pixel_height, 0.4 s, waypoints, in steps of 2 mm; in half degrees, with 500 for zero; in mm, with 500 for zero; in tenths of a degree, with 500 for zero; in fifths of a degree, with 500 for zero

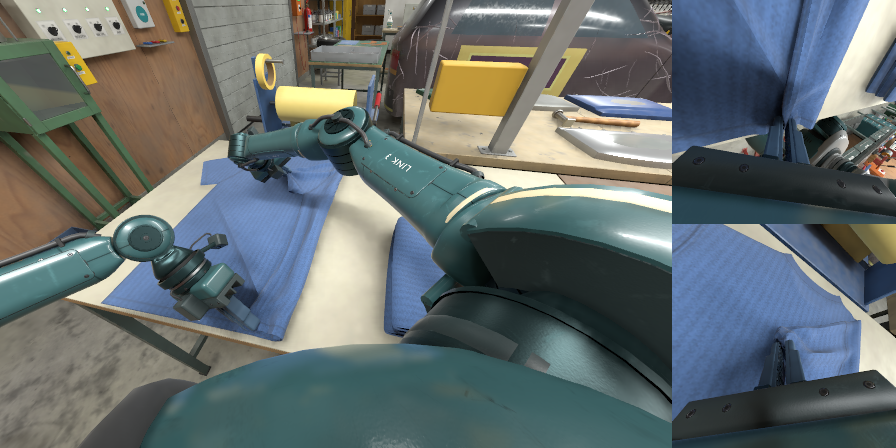R -163 395 640, 28 69 67, 77 -58 27, 7. L -155 404 158, 53 81 -23, 80 -58 -18, 6. Base. Head -38 45. Camera 1247, 0 71 71, 100 0 0

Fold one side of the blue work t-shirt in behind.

R287168429500500500527 L251321424500500500528 B500500500
